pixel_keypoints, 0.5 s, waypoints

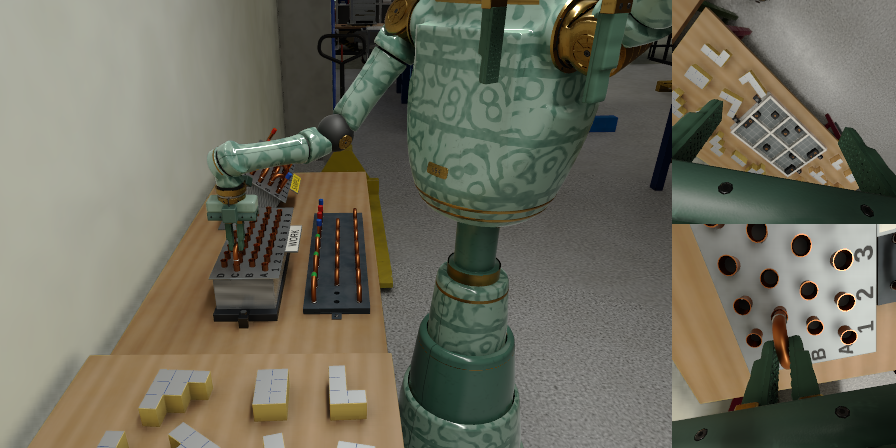R -238 49 1221, 0 90 43, 100 0 -2, 12. L 196 -140 495, 2 90 43, 54 35 -76, 110. Base. Camera 727, -2 -90 -43

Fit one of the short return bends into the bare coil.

R398473509398541508406541508 L720106500
